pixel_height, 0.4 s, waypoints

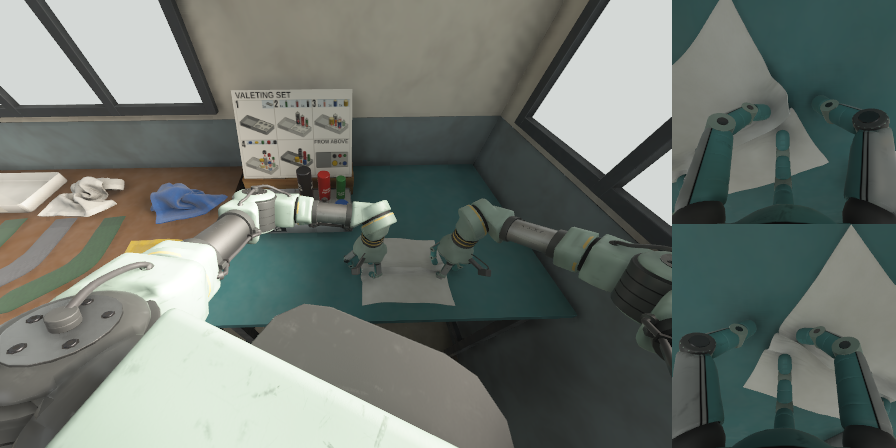R 336 636 351, -1 100 0, -100 -1 0, 45, tips 0 -44 147, 20 13 147, -20 13 147. L 96 636 353, 0 100 0, -100 0 2, 47, tips 0 44 147, 21 -14 147, -21 -14 147. Base. Head 22 50. Camera 652, 0 77 64, 100 0 0

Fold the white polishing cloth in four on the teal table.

R439267013500500499498t500500500i500498500m500498500 L366266012500500501498t500500500i499502499m501503499 B500500500
